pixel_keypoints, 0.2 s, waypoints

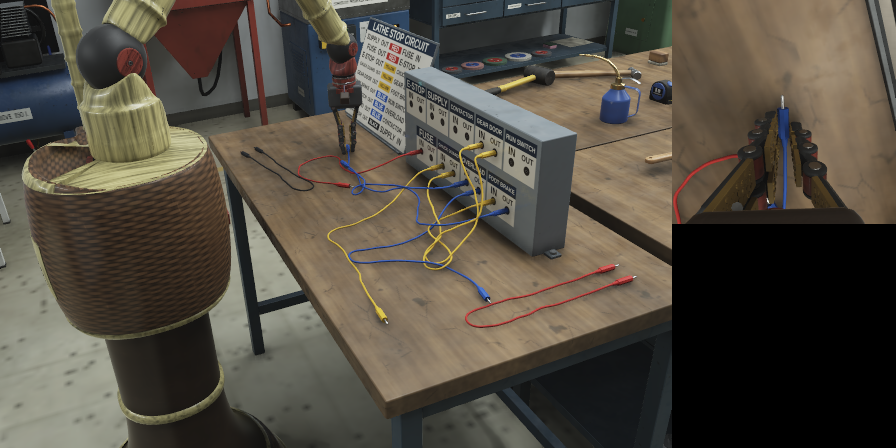R 34 -224 1877, 6 87 48, 100 -7 0, 10. Base. Camera 716, -7 -88 -47

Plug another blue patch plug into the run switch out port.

R508312495507373495514373495 B500500500
